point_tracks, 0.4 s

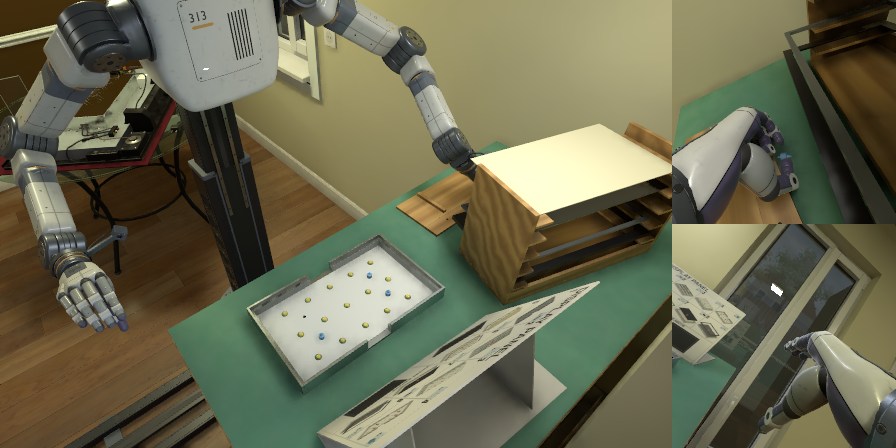R -370 166 720, 59 81 -8, 35 -34 -87, 96, tips 15 -12 123, 21 106 124, 4 106 125, -13 107 122, -28 104 102. L 428 -53 1142, 23 90 38, -87 36 -33, 12, tips 18 -28 106, 18 -66 108, 6 -43 74, -10 -40 66, -22 -39 59. Base. Camera 763, -5 -74 -68
0: (81.0, 263.1, 0.729)
1: (122.0, 324.4, 0.771)
2: (115.2, 315.3, 0.669)
3: (0.015, -0.012, 0.123)
4: (0.021, 0.106, 0.124)
5: (0.004, 0.106, 0.125)
6: (-0.013, 0.107, 0.122)
7: (-0.028, 0.104, 0.102)
10: (488.6, 161.3, 1.096)
11: (488.1, 205.4, 1.137)
12: (496.8, 201.4, 1.147)
13: (0.018, -0.028, 0.106)
14: (0.018, -0.066, 0.108)
15: (0.006, -0.043, 0.074)
16: (-0.010, -0.040, 0.066)
17: (-0.022, -0.039, 0.059)
base: (0.000, 0.000, 0.000)

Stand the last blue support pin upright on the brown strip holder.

10: (487.9, 165.2, 1.105)
11: (487.1, 208.9, 1.146)
12: (496.0, 204.9, 1.156)
17: (-0.021, -0.040, 0.059)
